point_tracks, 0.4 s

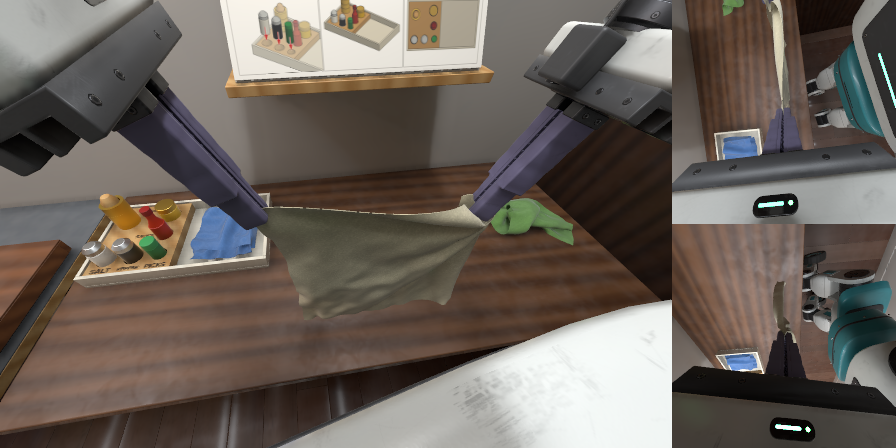R 170 -21 283, -33 68 65, -6 67 -74, 2. L -81 -13 229, 33 54 77, 16 78 -61, 2. Base. Head -19 49. Camera 1302, 0 -66 -75
0: (583.8, 100.7, 0.205)
1: (477.3, 199.1, 0.291)
2: (484.7, 210.8, 0.275)
10: (119.8, 84.2, 0.136)
11: (248.5, 218.4, 0.222)
12: (249.8, 201.3, 0.235)
base: (0.000, 0.000, 0.000)
head: (-0.329, 0.850)

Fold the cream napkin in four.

0: (576.0, 108.5, 0.210)
1: (473.9, 203.5, 0.295)
2: (480.3, 214.2, 0.280)
10: (103.8, 71.2, 0.129)
11: (242.9, 214.2, 0.216)
12: (244.5, 198.2, 0.228)
head: (-0.327, 0.850)
